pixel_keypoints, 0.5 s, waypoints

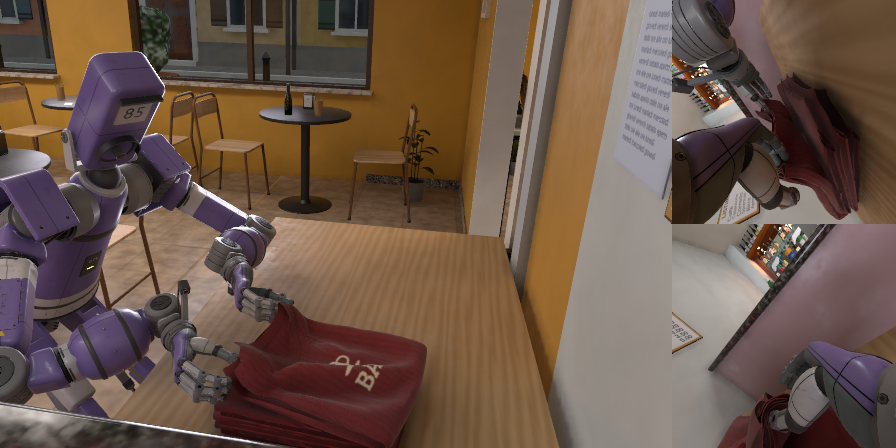R -180 256 942, 94 27 -20, -29 34 -89, 40, tips 15 19 124, 21 75 125, 4 75 125, -13 75 121. L -112 177 1147, 94 28 -20, 29 -34 89, 41, tips 15 -19 124, 21 -74 125, 4 -75 125, -13 -74 121. Base. Camera 698, 3 -93 -36

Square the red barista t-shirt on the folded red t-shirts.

R316645485383683501364715496t500499500i500500500m500501500r500500500 L381562491435594502423614502t500500500i500500500m500500500r500500500 B500500500
